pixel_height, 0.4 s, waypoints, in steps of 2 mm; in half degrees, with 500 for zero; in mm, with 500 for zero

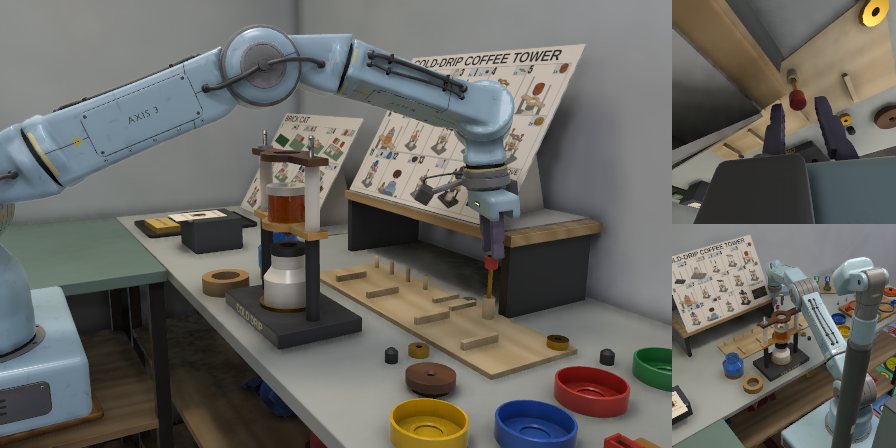R 232 224 884, 11 99 1, 10 0 -100, 31. Camera 1146, 0 21 98, 100 0 0

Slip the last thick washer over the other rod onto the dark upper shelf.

R465239462502489485500
